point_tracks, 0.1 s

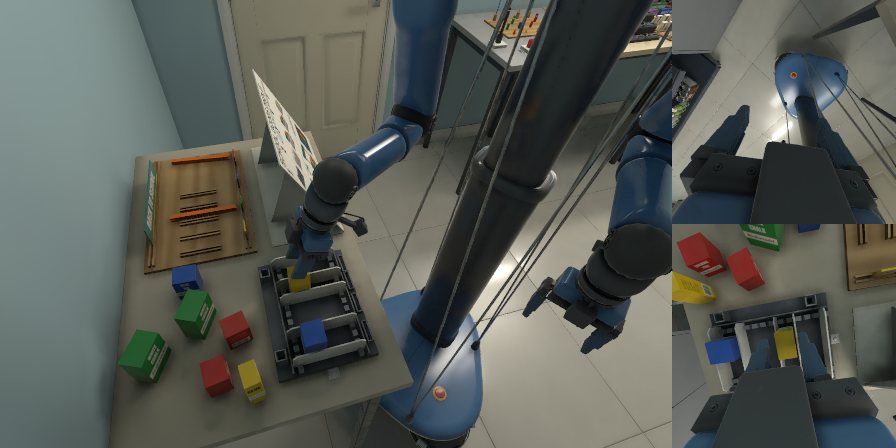R -81 82 757, -36 69 63, -28 -72 63, 41. L 399 183 662, -3 66 76, -76 -50 41, 94. Base. Camera 762, 3 -65 -76
0: (314.4, 222.5, 0.681)
1: (298.9, 274.8, 0.738)
2: (292.4, 251.2, 0.776)
10: (594.6, 290.4, 0.571)
11: (526.4, 306.0, 0.685)
12: (590.4, 345.3, 0.639)
base: (0.000, 0.000, 0.000)

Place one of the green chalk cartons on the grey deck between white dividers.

0: (306.0, 224.4, 0.671)
1: (293.6, 280.3, 0.724)
2: (284.6, 250.8, 0.770)
10: (594.5, 290.4, 0.571)
11: (526.3, 306.0, 0.685)
12: (590.3, 345.4, 0.638)
